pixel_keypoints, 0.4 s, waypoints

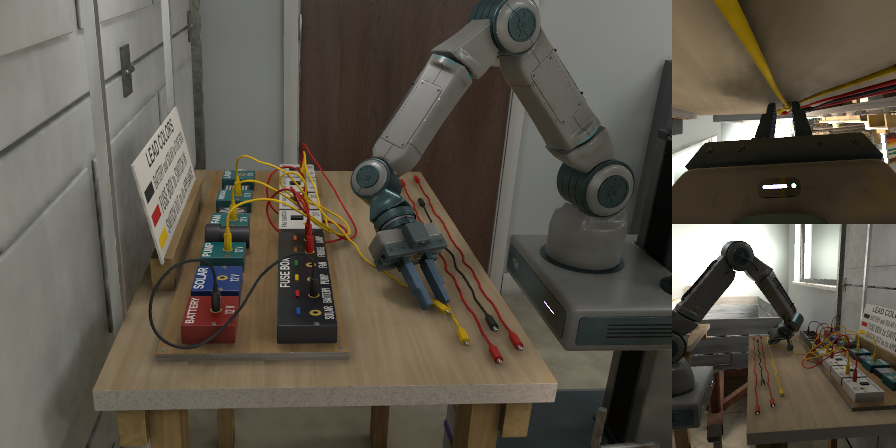R 148 114 1023, 36 81 -47, 88 -13 45, 22. Base. Camera 1266, 3 -93 -36

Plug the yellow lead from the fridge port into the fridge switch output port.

R564514500590613506601609496 B500500500
